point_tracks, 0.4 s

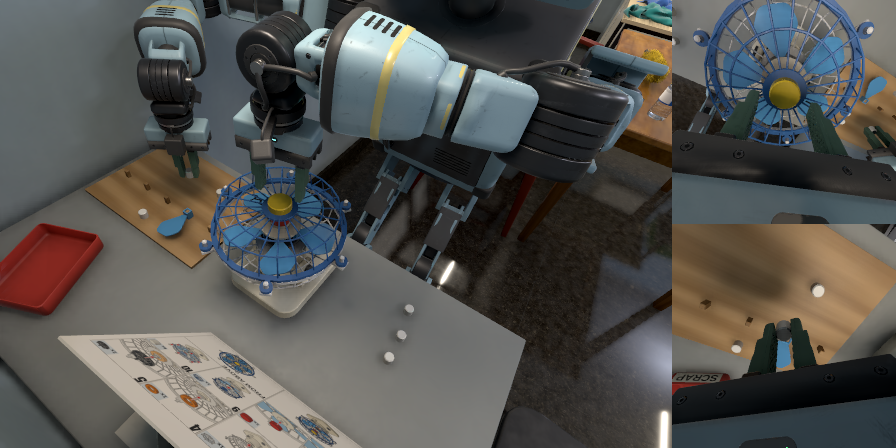R -320 -116 790, -10 65 75, 99 2 12, 17. L -87 -58 566, -10 65 75, -94 -31 15, 56. Base. Camera 644, 10 -66 -75
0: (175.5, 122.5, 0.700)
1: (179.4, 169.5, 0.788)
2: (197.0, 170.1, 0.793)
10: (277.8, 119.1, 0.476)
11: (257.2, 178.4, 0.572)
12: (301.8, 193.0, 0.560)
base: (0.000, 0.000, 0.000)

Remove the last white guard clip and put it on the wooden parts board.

0: (183.1, 150.8, 0.751)
1: (190.0, 191.6, 0.842)
2: (198.5, 193.1, 0.841)
10: (278.0, 119.2, 0.475)
11: (257.3, 178.5, 0.571)
12: (301.9, 193.2, 0.560)
